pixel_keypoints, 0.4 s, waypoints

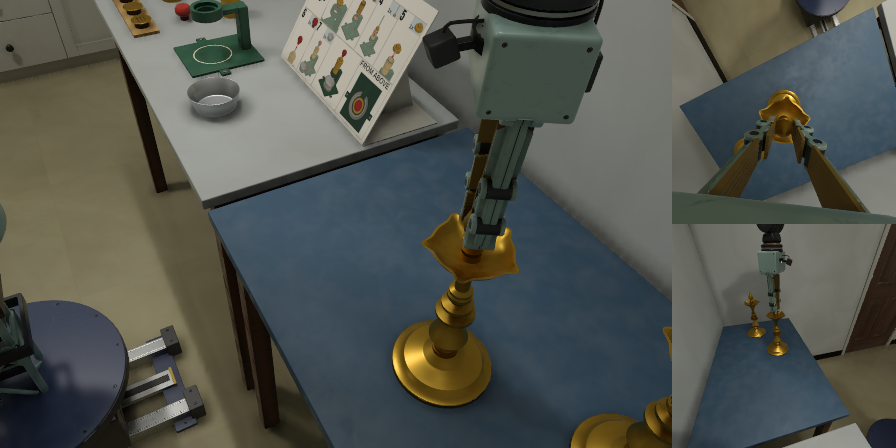R 158 -8 627, -1 71 70, 9 -70 71, 32. Camera 730, 2 -71 -70

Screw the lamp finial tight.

R666353500641497518643480482
